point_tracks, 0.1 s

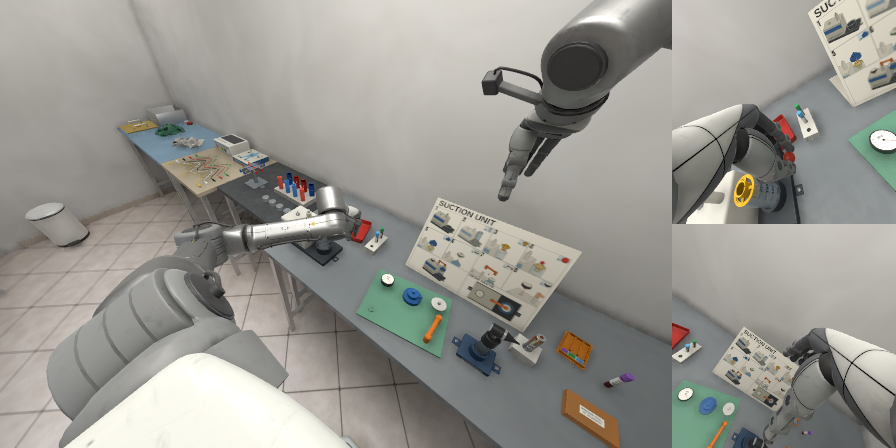R 324 -85 424, 0 76 65, 65 -49 58, 104, tips 9 -10 133, 25 112 135, 7 113 135, -11 113 131. L 53 40 810, 0 76 65, -50 56 -66, 11, tips 16 -37 135, 26 -65 136, 7 -63 135, -11 -46 60. Base. Camera 741, 0 -76 -65
0: (544.8, 108.9, 0.346)
1: (499.0, 191.6, 0.388)
2: (512.6, 166.7, 0.460)
3: (0.009, -0.010, 0.133)
4: (0.025, 0.112, 0.135)
5: (0.007, 0.113, 0.135)
6: (-0.011, 0.113, 0.131)
10: (351.3, 207.2, 0.732)
11: (347.7, 236.6, 0.799)
12: (351.6, 231.5, 0.820)
13: (0.016, -0.037, 0.135)
14: (0.026, -0.065, 0.136)
15: (0.007, -0.063, 0.135)
16: (-0.011, -0.046, 0.060)
base: (0.000, 0.000, 0.000)

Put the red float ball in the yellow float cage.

0: (544.8, 108.8, 0.346)
1: (499.1, 191.6, 0.388)
2: (512.7, 166.7, 0.460)
10: (339.2, 198.6, 0.749)
11: (337.3, 227.1, 0.821)
12: (340.2, 224.2, 0.833)
13: (0.017, -0.052, 0.131)
14: (0.024, -0.055, 0.133)
15: (0.007, -0.058, 0.133)
